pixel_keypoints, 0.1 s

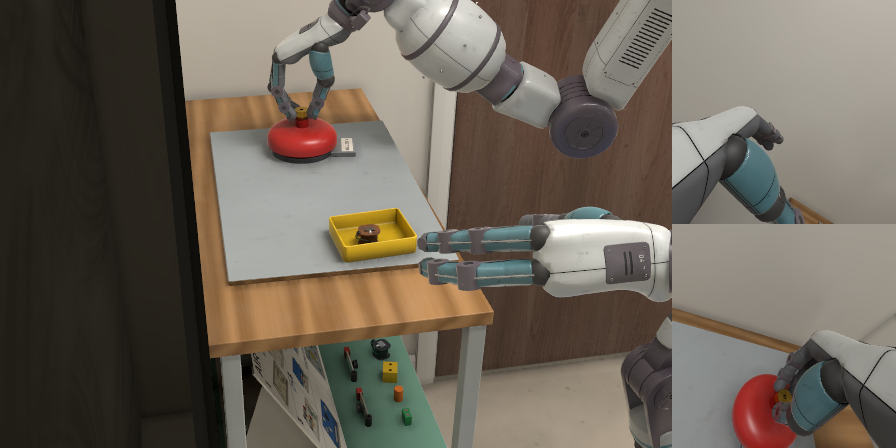R -59 -201 1516, 0 87 49, -98 -10 18, 14, tips 22 40 153, 34 75 154, 9 74 153. L 148 14 849, -63 -7 77, 77 -17 61, 119, tips 21 13 152, 30 -130 154, 6 -130 154. Base. Camera 684, 0 -86 -51

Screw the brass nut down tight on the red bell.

R464226499470328498461324502t501523492i498489496m499491496 L753537500 B500500500
